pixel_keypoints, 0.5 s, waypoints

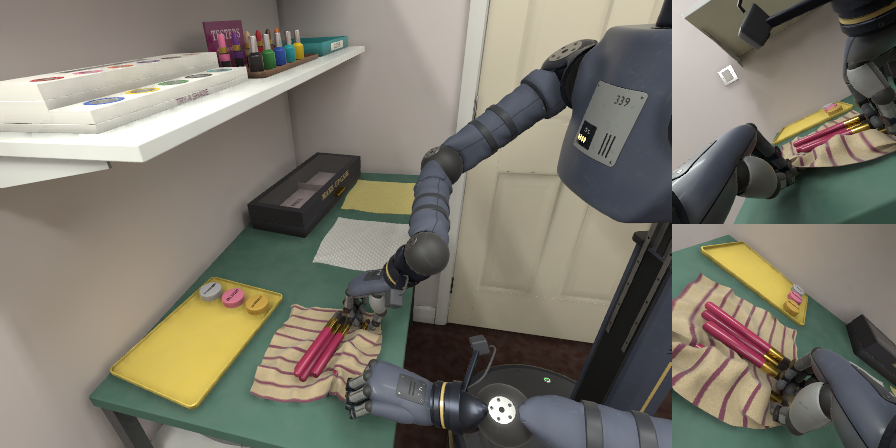R 58 200 731, 3 86 51, -88 -22 42, 17, tips 15 31 124, 21 63 125, 4 63 125, -13 64 121, -28 66 110. L 37 275 589, -52 51 69, 79 59 16, 0, tips 14 -41 125, 21 -46 124, 4 -48 126, -13 -47 122, -27 -49 109. Base. Camera 1021, -6 -86 -50

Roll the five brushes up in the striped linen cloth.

R528579504538652502518642506t500499500i500500500m500500500r500500501l500500500 L569723500t504474489i498512494m501508496r500500500l500500500 B500500500
